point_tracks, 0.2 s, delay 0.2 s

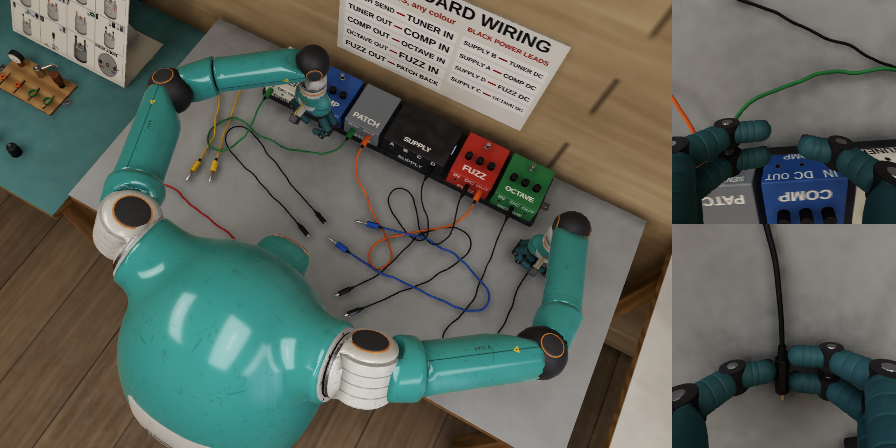R 478 103 1362, -3 40 92, -79 -57 22, 9, tips 0 -15 129, 12 11 130, -12 11 130. L -57 -239 1363, -4 40 92, -80 -56 20, 20, tips 0 19 130, 12 -18 131, -12 -18 131. Base. Camera 2087, 4 -40 -91
0: (549.5, 247.5, 1.253)
1: (535.8, 268.7, 1.359)
2: (525.6, 261.8, 1.366)
3: (0.000, -0.015, 0.129)
4: (0.012, 0.011, 0.130)
5: (-0.012, 0.011, 0.130)
10: (311.9, 95.5, 1.253)
11: (305.2, 121.0, 1.367)
12: (318.2, 129.5, 1.359)
13: (0.000, 0.019, 0.130)
14: (0.012, -0.018, 0.131)
15: (-0.012, -0.018, 0.131)
base: (0.000, 0.000, 0.000)

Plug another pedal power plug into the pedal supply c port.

0: (550.3, 247.4, 1.249)
1: (535.0, 267.8, 1.357)
2: (527.9, 263.0, 1.361)
3: (0.000, -0.006, 0.125)
4: (0.012, 0.006, 0.128)
5: (-0.012, 0.006, 0.128)
10: (312.1, 95.4, 1.253)
11: (305.4, 120.9, 1.367)
12: (318.3, 129.4, 1.359)
